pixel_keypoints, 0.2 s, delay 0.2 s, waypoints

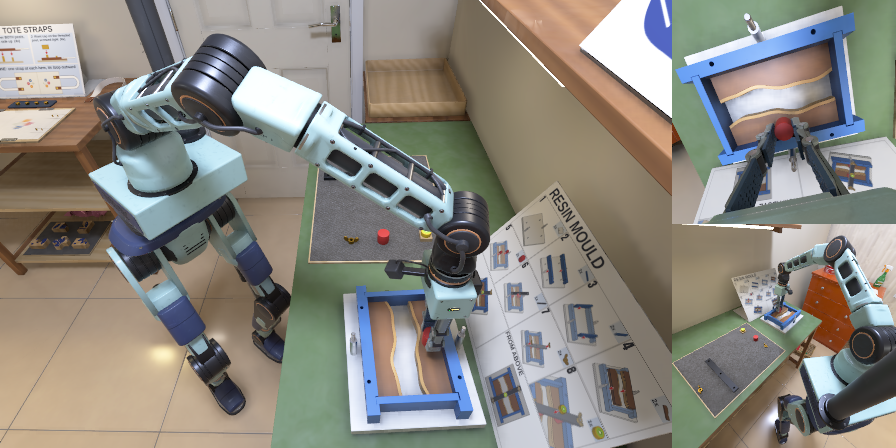R 177 202 679, 4 72 69, -3 -69 72, 28. Base. Camera 709, -4 -72 -70

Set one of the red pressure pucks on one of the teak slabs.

R604608509596678513591650503 B500500500
